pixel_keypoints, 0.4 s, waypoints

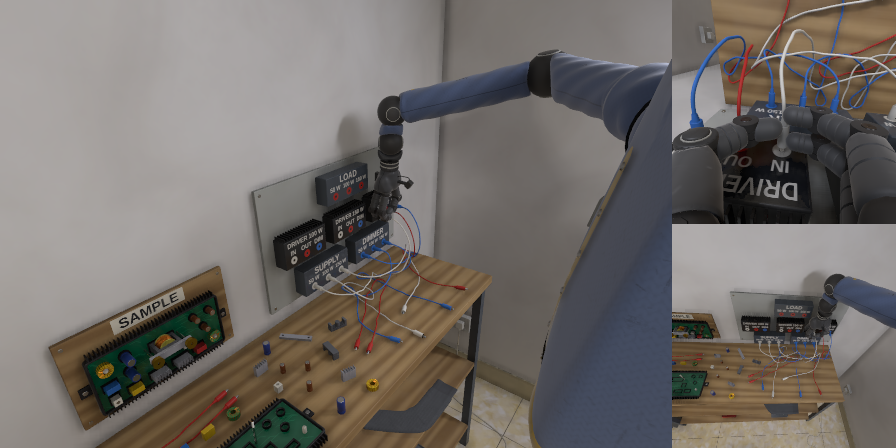R 172 -26 1362, 1 85 52, -63 41 -66, 1, tips 0 -13 160, 15 8 161, -15 13 161. Base. Camera 750, -6 -91 -40

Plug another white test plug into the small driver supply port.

R548439504548485501545486506t500523484i500481487m500481489 B500500500
